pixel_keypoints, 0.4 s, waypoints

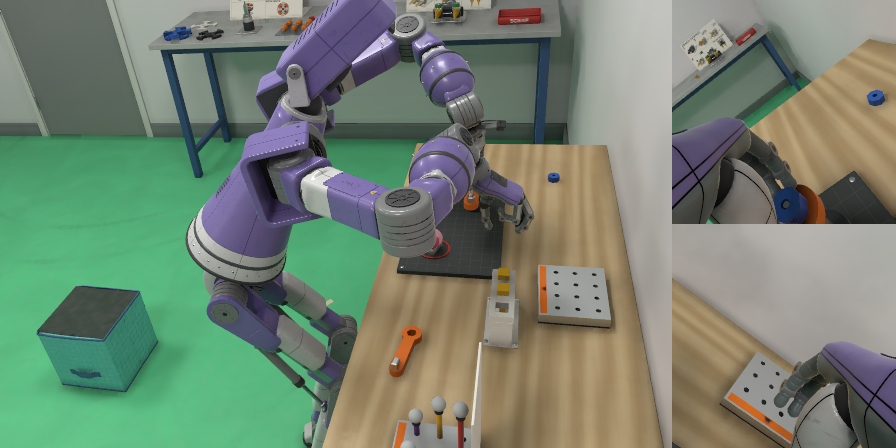R 356 1 1375, 11 83 55, 97 3 -25, 45, tips 15 17 125, 24 77 125, 6 77 126, -10 40 66. L 357 -157 1653, 12 81 57, -27 58 -77, 31, tips 15 -24 124, 24 -69 126, 6 -71 125, -10 -40 66. Base. Camera 970, -12 -83 -55

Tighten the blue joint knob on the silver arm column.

R667426500651499500679499501t500500500i500500500m500499500r500500500 L638344500637414502639401498t500499500i500503500m500506500r500500500 B500500500
